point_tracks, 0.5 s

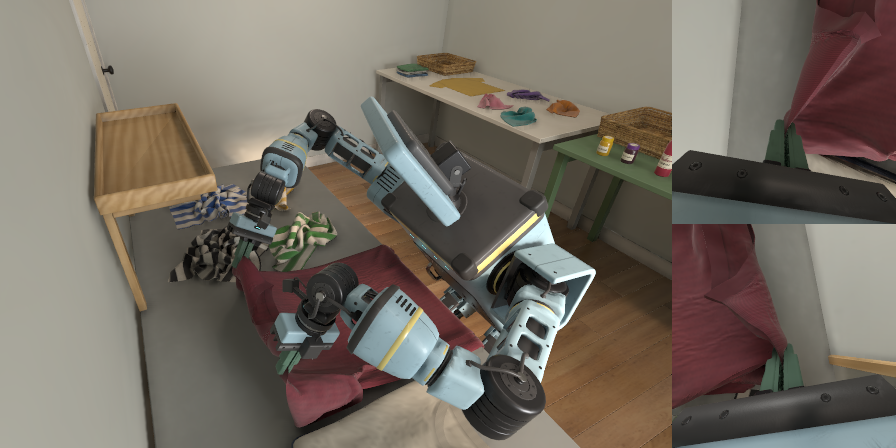R -251 101 1029, -38 93 4, -74 -28 -61, 3. L -98 271 763, -45 79 42, 81 16 56, 2. Base. Camera 1611, 0 -83 -56
0: (254.6, 219.2, 1.024)
1: (241.3, 263.4, 1.036)
2: (233.5, 261.5, 1.022)
10: (309.9, 321.9, 0.712)
11: (288.6, 364.9, 0.769)
12: (278.1, 365.4, 0.756)
base: (0.000, 0.000, 0.000)

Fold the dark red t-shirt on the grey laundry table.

0: (243.9, 238.2, 1.037)
1: (227.0, 280.7, 1.044)
2: (220.1, 278.7, 1.031)
10: (291.7, 346.1, 0.727)
11: (268.5, 387.5, 0.778)
12: (259.3, 387.9, 0.766)
